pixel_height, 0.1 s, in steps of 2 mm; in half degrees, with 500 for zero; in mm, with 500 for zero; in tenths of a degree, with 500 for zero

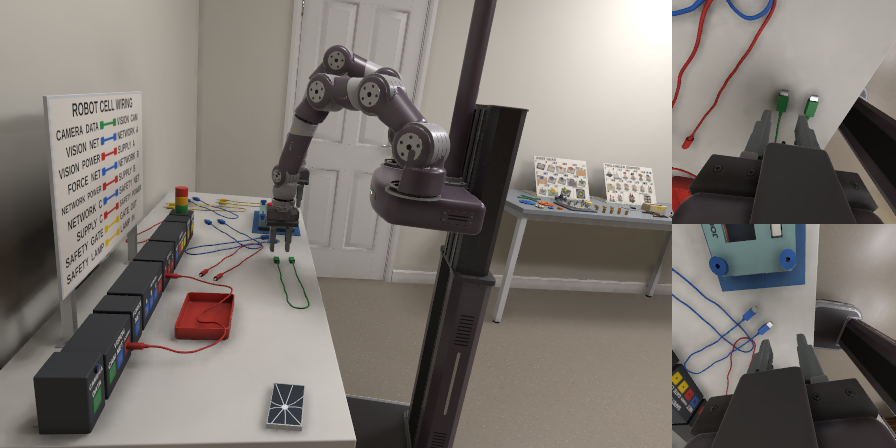R -110 379 1425, -1 100 0, 97 1 25, 36. L -118 467 1222, 0 100 -1, 97 0 25, 35. Base. Camera 1322, 3 29 96, 99 -12 0

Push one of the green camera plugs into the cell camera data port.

R291202471 L277250420501500500500 B500500500
